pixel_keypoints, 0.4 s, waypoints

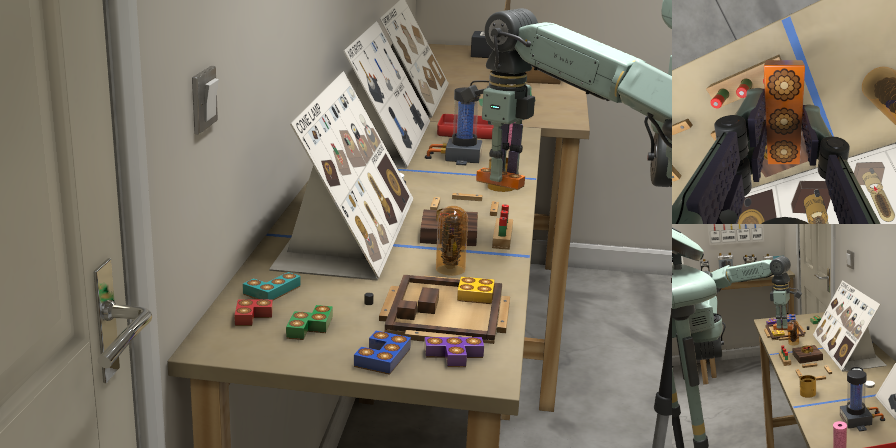R 295 -99 1766, -1 94 35, -58 28 -77, 26. Base. Camera 680, 0 -94 -35

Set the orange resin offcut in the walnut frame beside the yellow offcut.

R687317452682415453681425453 B502501500
